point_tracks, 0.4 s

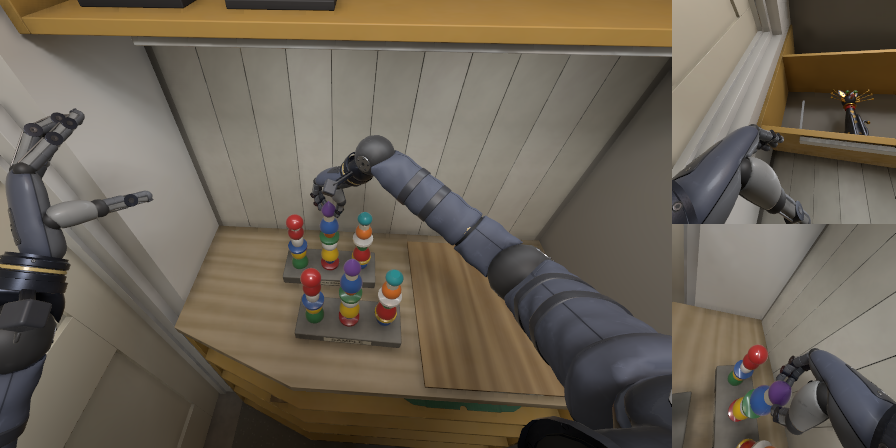R -16 -37 744, 0 68 73, -73 -50 46, 29, tips 14 25 124, 24 70 125, 6 69 125, -10 43 56, -22 42 51. L -293 -82 394, 49 -62 62, 48 78 40, 96, tips 15 12 123, 21 -106 124, 4 -106 125, -13 -107 122, -28 -104 102. Camera 787, 0 -68 -73
0: (327.8, 167.8, 0.656)
1: (336.0, 212.6, 0.733)
2: (321.5, 203.0, 0.755)
3: (0.014, 0.025, 0.124)
4: (0.024, 0.070, 0.125)
5: (0.006, 0.069, 0.125)
6: (-0.010, 0.043, 0.056)
7: (-0.022, 0.042, 0.051)
10: (0.4, 215.6, 0.320)
11: (141.5, 196.3, 0.417)
12: (71.5, 118.6, 0.370)
13: (0.015, 0.012, 0.123)
14: (0.021, -0.106, 0.124)
15: (0.004, -0.106, 0.125)
16: (-0.013, -0.107, 0.122)
17: (-0.028, -0.104, 0.102)

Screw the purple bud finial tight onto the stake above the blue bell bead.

0: (327.9, 168.5, 0.658)
1: (332.5, 212.4, 0.736)
2: (324.9, 204.1, 0.756)
3: (0.020, 0.047, 0.118)
4: (0.023, 0.059, 0.122)
5: (0.006, 0.060, 0.122)
7: (-0.021, 0.042, 0.051)
10: (0.8, 215.3, 0.320)
11: (141.7, 196.2, 0.418)
12: (71.8, 118.6, 0.371)
